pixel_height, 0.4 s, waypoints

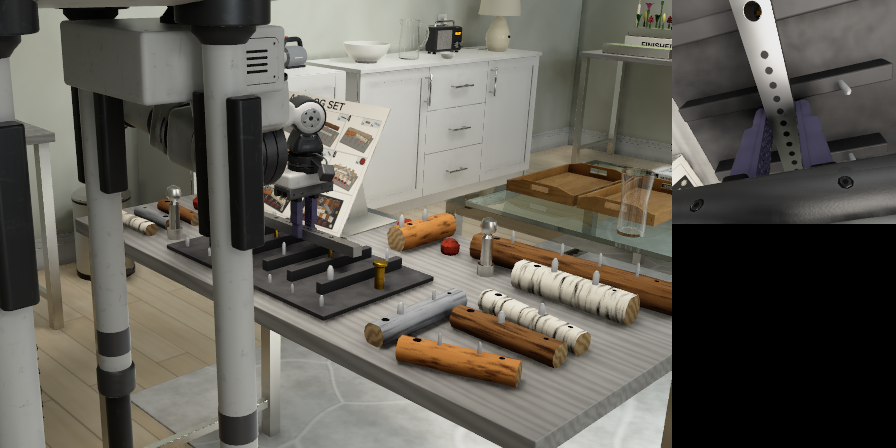R -52 495 1525, 0 100 0, -72 0 -69, 21. Base. Camera 565, 1 30 95, 100 -2 0

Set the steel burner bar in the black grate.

R303230068500500500479 B500500500
